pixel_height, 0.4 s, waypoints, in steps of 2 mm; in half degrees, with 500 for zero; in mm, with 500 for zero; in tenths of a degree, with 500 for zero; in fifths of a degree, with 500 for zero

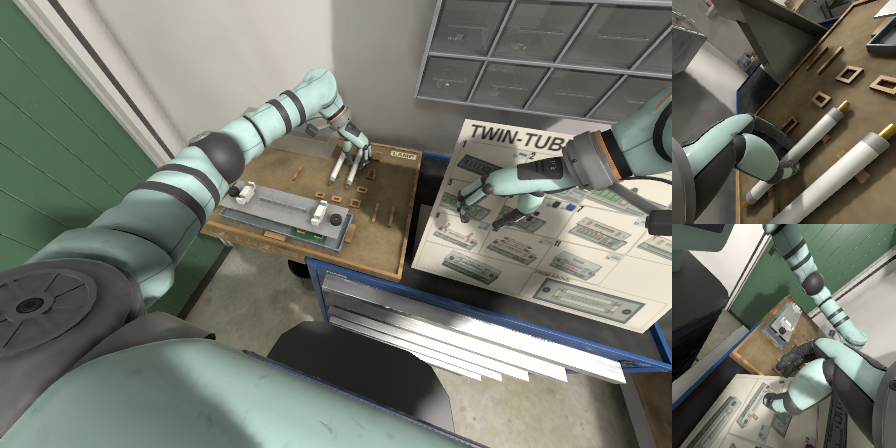R 222 286 205, 0 100 0, -92 0 40, 32, tips 12 17 104, 20 62 105, 5 62 105. L 47 428 504, -1 100 0, -95 0 31, 11, tips 13 -29 104, 20 -53 105, 5 -52 105. Base. Head 18 52. Camera 1430, -2 82 57, 100 2 0

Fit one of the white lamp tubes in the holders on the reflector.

R482218572500500500501t500500500i500500500m500499500 L351144536499488500489t501490497i499504498m499507498 B500500500 E500500
